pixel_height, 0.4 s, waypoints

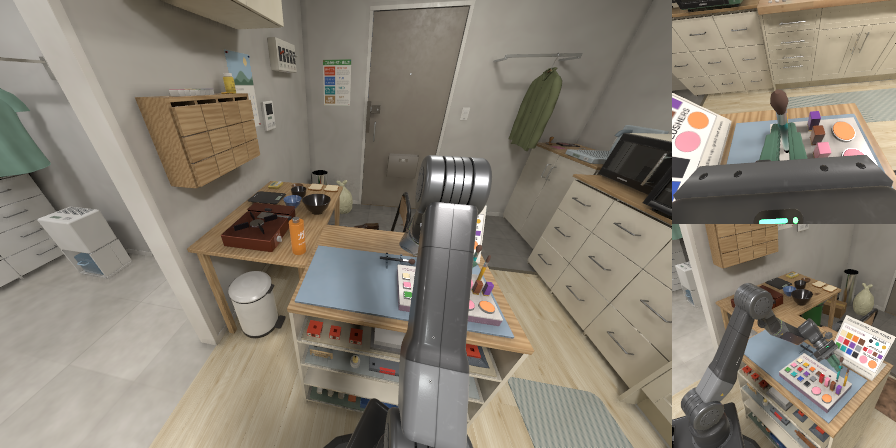R 463 510 584, 81 56 -16, -19 0 -98, 11. Base. Camera 639, 0 52 85, 100 0 0

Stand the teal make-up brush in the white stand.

R470261124500500500489 B500500500
